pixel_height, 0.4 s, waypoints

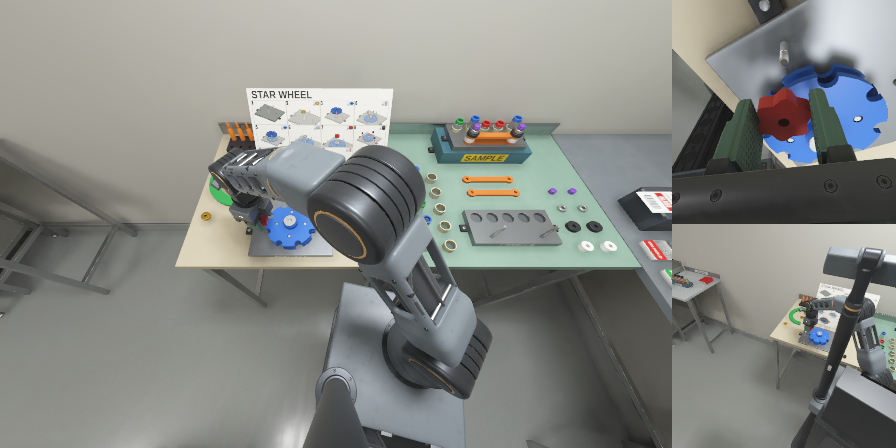R -209 540 327, 0 100 0, 29 0 96, 41. Base. Head 12 60. Camera 638, 0 87 50, 100 0 0

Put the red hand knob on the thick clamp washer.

R282212112500437500490
